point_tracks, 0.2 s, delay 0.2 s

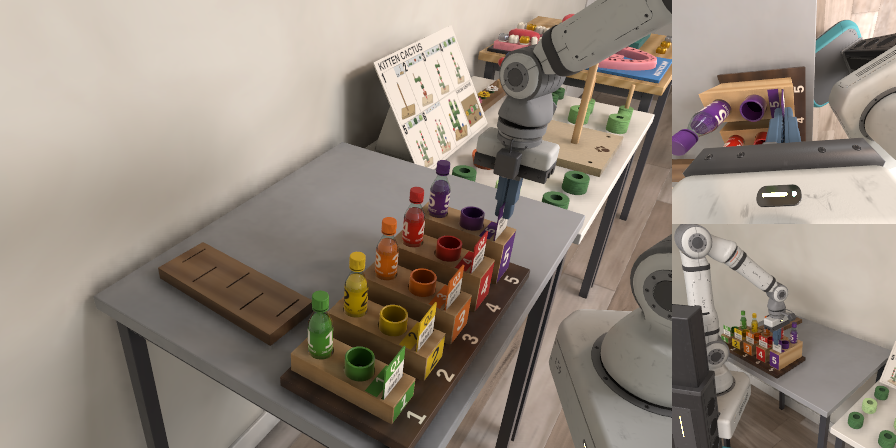R 268 -24 948, -2 84 55, 82 32 -47, 2. Base. Camera 1417, 1 -84 -54
0: (517.9, 139.1, 0.883)
1: (497.3, 205.9, 0.953)
2: (510.4, 210.1, 0.943)
base: (0.000, 0.000, 0.000)

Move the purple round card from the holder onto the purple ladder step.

0: (517.2, 140.0, 0.885)
1: (497.2, 206.7, 0.955)
2: (509.2, 210.7, 0.946)
